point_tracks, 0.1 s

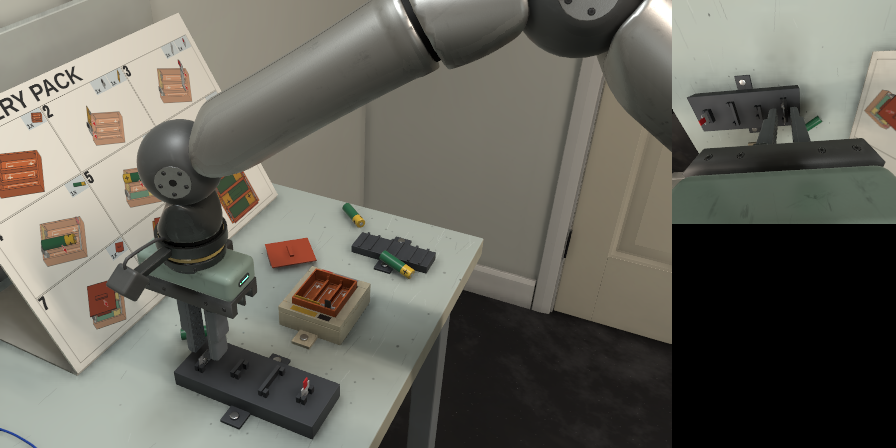R -139 128 768, 0 82 57, -90 -25 36, 18. Camera 1387, 0 -82 -57
0: (193.3, 252.5, 0.700)
1: (220.8, 346.6, 0.761)
2: (191.7, 335.8, 0.775)

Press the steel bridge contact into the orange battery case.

0: (193.6, 254.1, 0.701)
1: (220.9, 347.9, 0.762)
2: (191.9, 337.2, 0.776)
